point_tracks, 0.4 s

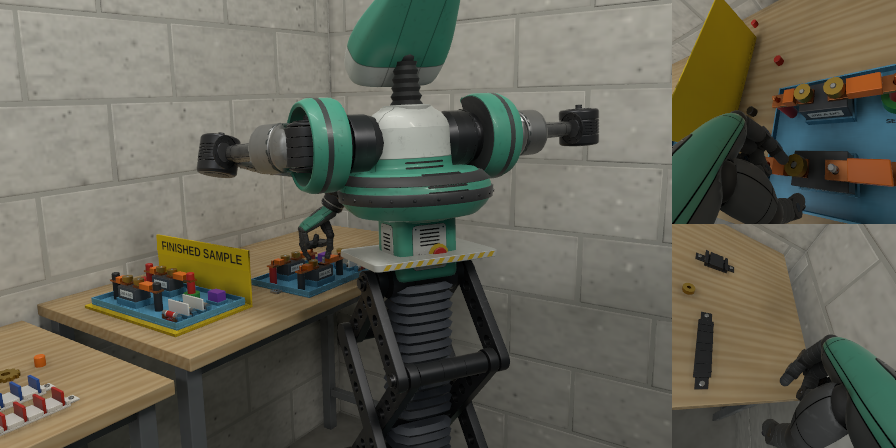R 285 -79 1886, 3 98 20, -36 -18 92, 24, tips 15 20 124, 15 74 126, 7 44 74, -10 40 66, -22 39 59. L -49 81 1658, 12 97 20, 99 -10 -11, 21, tips 15 -21 124, 14 -71 125, 7 -43 74, -10 -40 66, -21 -39 60. Base. Camera 502, -3 -98 -20
0: (430.3, 156.5, 1.861)
1: (433.8, 197.6, 1.865)
2: (426.4, 195.5, 1.906)
3: (0.015, 0.020, 0.124)
4: (0.015, 0.074, 0.126)
5: (0.007, 0.044, 0.074)
6: (-0.010, 0.040, 0.066)
7: (-0.022, 0.039, 0.059)
10: (310.6, 209.5, 1.634)
11: (324.2, 253.2, 1.656)
12: (308.9, 254.7, 1.661)
13: (0.015, -0.021, 0.124)
14: (0.014, -0.071, 0.125)
15: (0.007, -0.043, 0.074)
16: (-0.010, -0.040, 0.066)
17: (-0.021, -0.039, 0.060)
base: (0.000, 0.000, 0.000)

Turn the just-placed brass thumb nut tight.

0: (429.9, 156.5, 1.862)
1: (433.5, 197.6, 1.866)
2: (426.1, 195.5, 1.906)
7: (-0.021, 0.039, 0.059)
10: (311.1, 211.7, 1.641)
11: (318.6, 257.9, 1.636)
12: (311.3, 256.2, 1.673)
14: (0.015, -0.073, 0.125)
15: (0.007, -0.043, 0.075)
16: (-0.010, -0.041, 0.066)
17: (-0.022, -0.039, 0.059)
